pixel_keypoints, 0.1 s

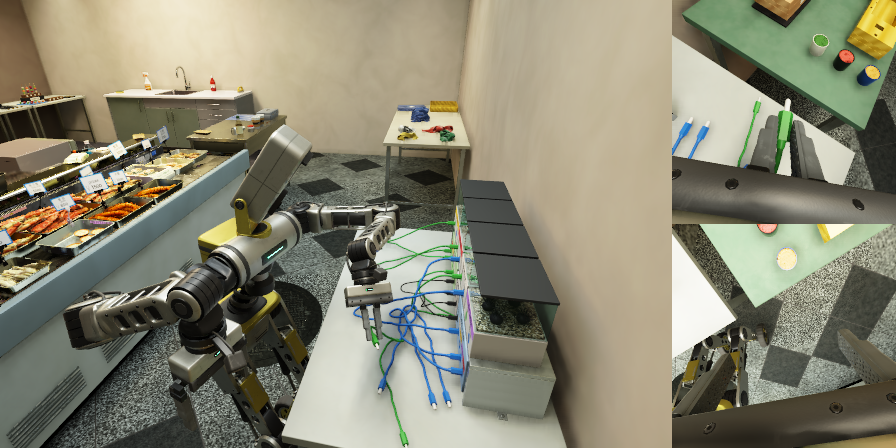R -201 289 657, 2 89 45, -50 40 -77, 110. L 92 267 927, 12 95 -28, -99 9 -14, 14. Base. Camera 911, -2 -89 -45

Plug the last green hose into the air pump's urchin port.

R370672500 L515565480522639481530637481 B500500500
